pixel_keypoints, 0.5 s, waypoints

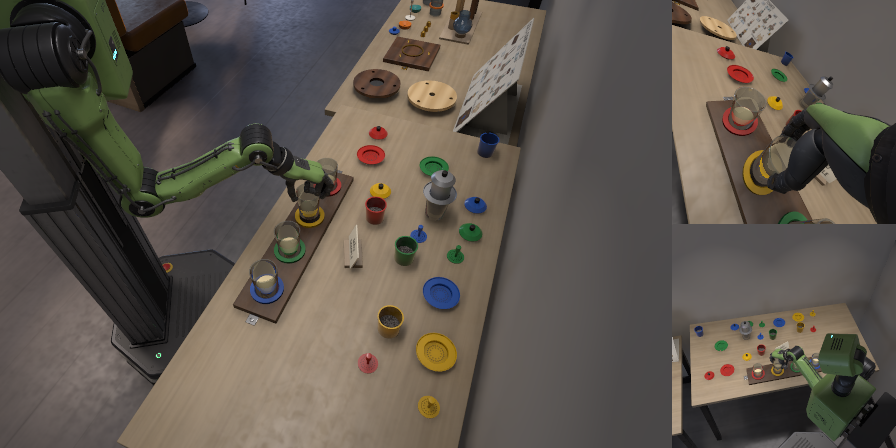R -68 -74 1101, 0 64 77, 97 -19 15, 53, tips 15 11 125, 24 78 126, 6 79 125, -10 42 56. Base. Camera 900, 0 -64 -77

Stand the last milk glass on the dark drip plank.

R469408511461463511483457509t501500500i500499500m500499500r500500500 B500500501
